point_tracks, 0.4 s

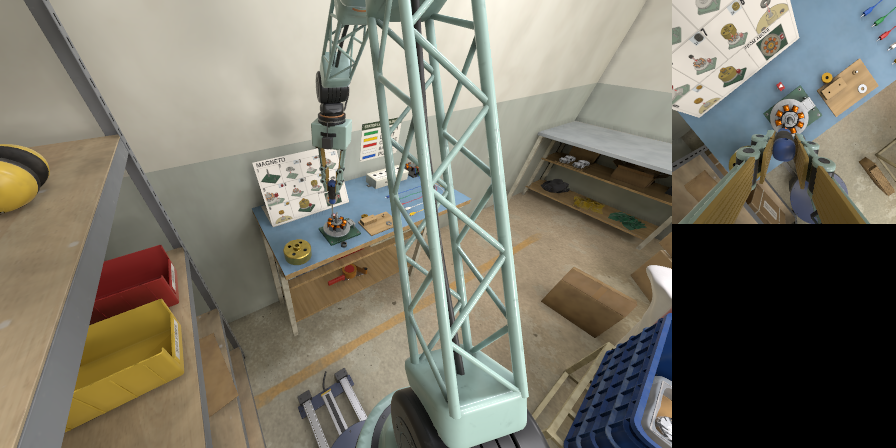R -14 -149 944, 0 77 64, 96 18 -21, 31. Base. Camera 745, 0 -77 -64
0: (331.1, 155.0, 0.867)
1: (325.1, 183.5, 0.949)
2: (337.6, 185.4, 0.939)
base: (0.000, 0.000, 0.000)

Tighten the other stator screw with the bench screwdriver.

0: (331.0, 156.3, 0.868)
1: (329.7, 184.3, 0.952)
2: (332.9, 186.6, 0.939)
